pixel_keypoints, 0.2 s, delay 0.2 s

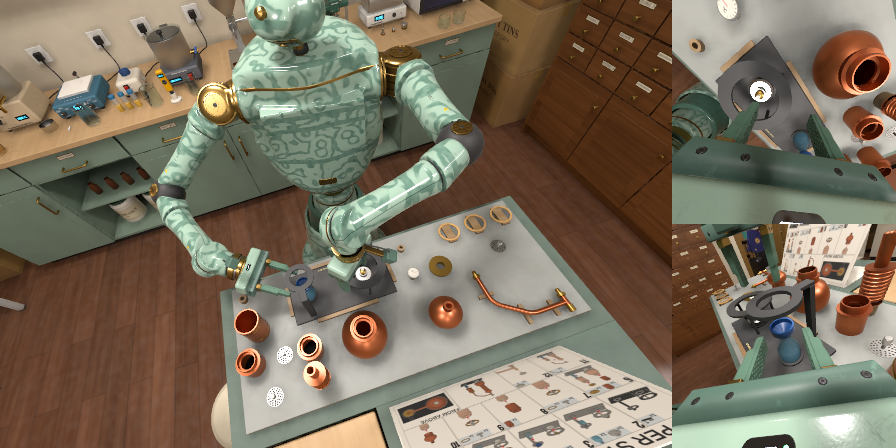R -119 149 772, 96 28 2, -23 83 -51, 50. L 43 120 721, 13 55 82, -51 75 -42, 68. Base. Camera 804, -13 -55 -83

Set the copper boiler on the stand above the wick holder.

R389549467440556485430593487 L498586426494642436516593436 B500500500
